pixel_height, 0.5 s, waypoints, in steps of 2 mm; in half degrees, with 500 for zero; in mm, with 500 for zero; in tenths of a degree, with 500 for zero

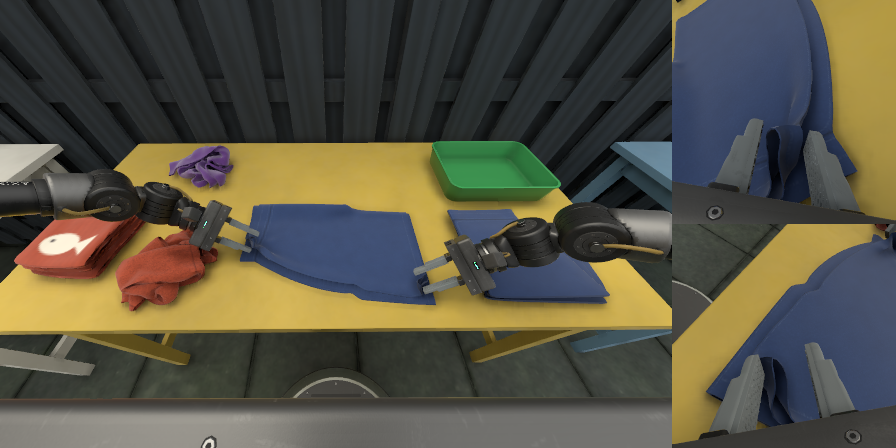R 199 471 222, -82 56 -11, -46 -53 71, 35. L -220 473 330, 82 56 -9, -44 53 -72, 35. Base. Camera 1320, 0 77 63, 100 0 0

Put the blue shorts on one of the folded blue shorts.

R450271447489511483500 L226232447488488517500 B500500500
